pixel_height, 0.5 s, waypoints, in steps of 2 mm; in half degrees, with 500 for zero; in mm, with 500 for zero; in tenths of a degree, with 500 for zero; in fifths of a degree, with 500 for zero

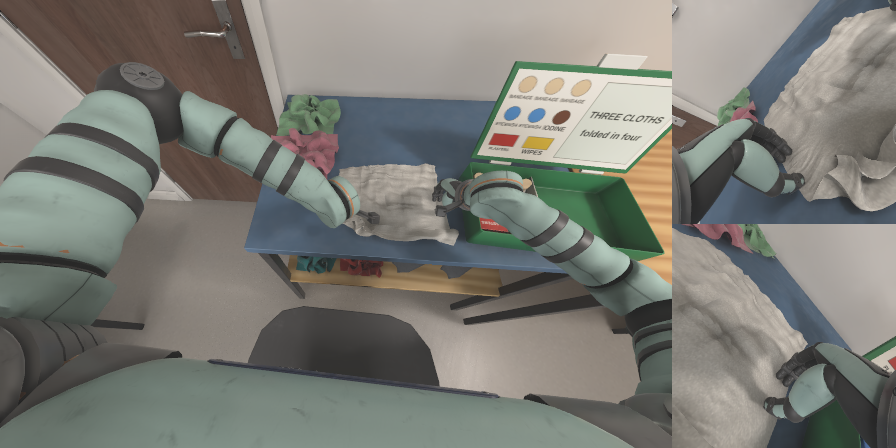R 265 508 324, 0 100 -1, 1 1 100, 26, tips 13 20 104, 18 59 105, 4 59 105. L 10 508 315, 0 100 0, -5 0 -100, 26, tips 13 -20 105, 18 -59 105, 4 -59 105. Base. Head 6 54. Camera 1341, -1 88 47, 100 1 0

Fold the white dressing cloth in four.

R437205414500500500501t500500501i501499501m500501500 L341208415500500500501t499500500i500501500m499499500 B500500500
